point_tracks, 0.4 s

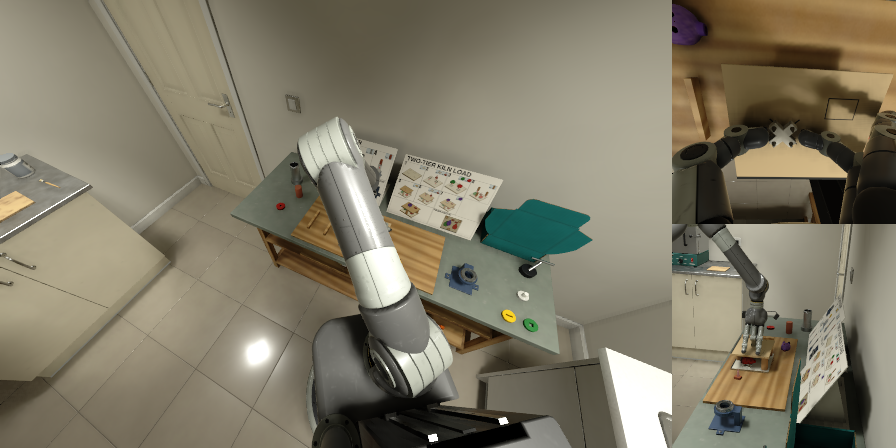R 111 12 1008, 3 62 79, 90 32 -29, 35, tips 0 -31 158, 30 120 161, 0 28 160, -30 124 157. Base. Camera 906, 0 -61 -80
0: (361.4, 207.8, 0.914)
1: (354.0, 223.7, 1.016)
2: (365.5, 227.7, 1.001)
3: (0.000, -0.031, 0.158)
4: (0.030, 0.120, 0.161)
5: (0.000, 0.028, 0.160)
6: (-0.030, 0.124, 0.157)
base: (0.000, 0.000, 0.000)

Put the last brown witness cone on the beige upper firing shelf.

0: (362.6, 205.4, 0.898)
1: (354.9, 221.8, 1.000)
2: (366.7, 225.6, 0.985)
3: (0.000, -0.030, 0.158)
4: (0.030, 0.125, 0.157)
6: (-0.030, 0.124, 0.158)
